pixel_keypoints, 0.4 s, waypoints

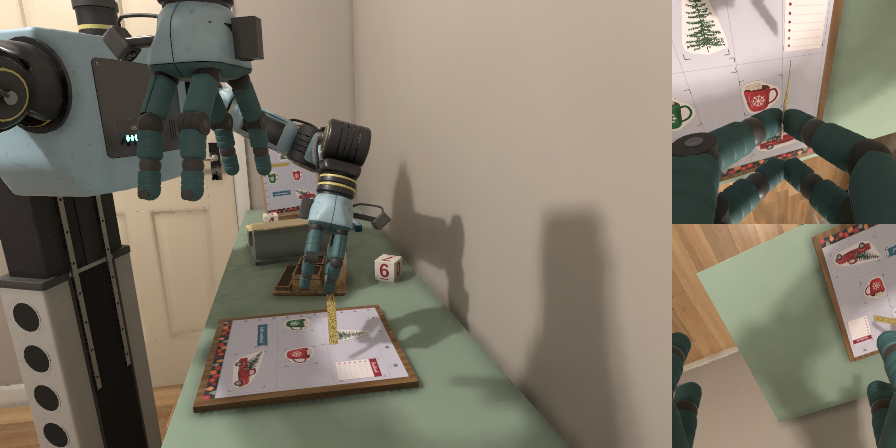R -109 -48 371, 3 97 26, 24 -26 94, 112, tips 19 -66 131, 19 66 131, -19 66 131, -19 -66 131. L -28 89 618, -19 97 -12, 11 -10 -99, 0, tips 18 5 130, 19 -6 131, -19 -5 130, -19 6 130. Base. Camera 367, -3 -97 -26

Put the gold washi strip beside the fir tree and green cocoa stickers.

R363204503 L489498572475606603474601600t500491495i500514493m500514492r500487493 B500500500
